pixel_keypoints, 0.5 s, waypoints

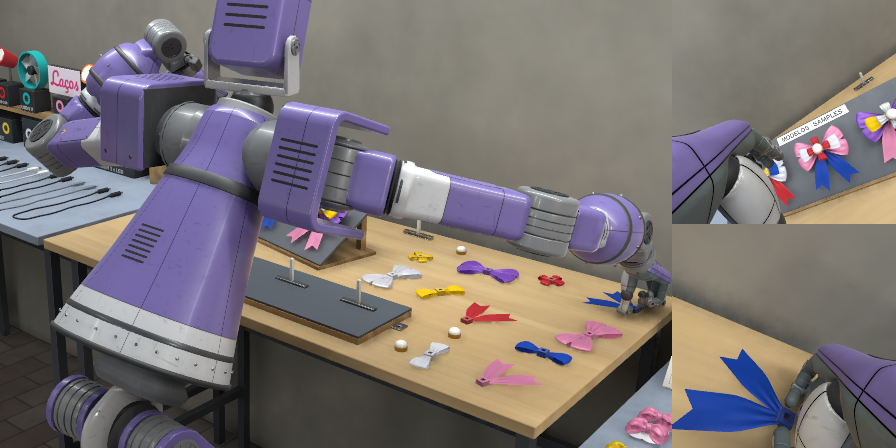R 557 167 1734, -8 92 38, 80 -17 58, 13, tips 17 27 107, 17 66 108, 7 44 74, -10 40 66. L -261 -194 1941, -3 95 32, -62 23 -75, 96, tips 15 12 123, 21 -106 124, 4 -106 125, -13 -107 122. Base. Camera 690, 3 -95 -32

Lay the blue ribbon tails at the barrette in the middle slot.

R809545500791634501800630499t500505500i501493500m500500500r500500500 L374275500 B500500500
